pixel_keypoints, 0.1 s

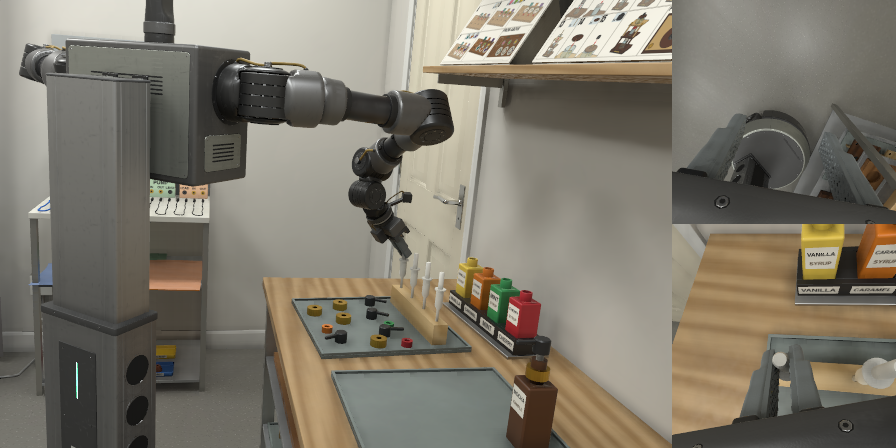R 184 74 1698, 51 71 49, 50 22 -84, 11. L -650 -123 1959, -7 97 23, 96 0 29, 68. Base. Camera 598, 7 -97 -22

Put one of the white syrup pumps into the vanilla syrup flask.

R546488499566535496569537501 L290381500305440500276439500 B500500500
